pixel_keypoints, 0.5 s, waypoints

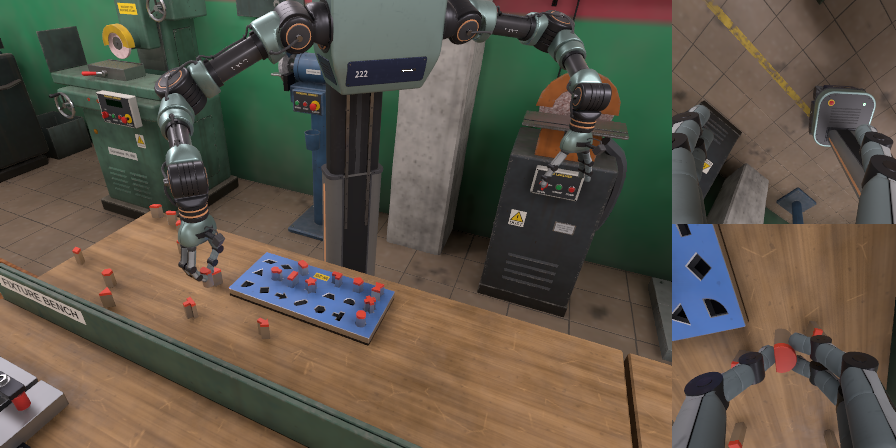R -302 109 989, -1 85 53, -56 43 -71, 10, tips 0 -14 145, 12 12 146, -12 12 147. L 654 -129 1225, 0 85 53, -95 17 -28, 126, tips 0 75 145, 12 -74 147, -12 -74 147. Base. Camera 730, 0 -85 -53

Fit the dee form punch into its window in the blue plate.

R404503500409566497410574501t500510496i500492497m500492497 L739372500705437500746426500 B500500500
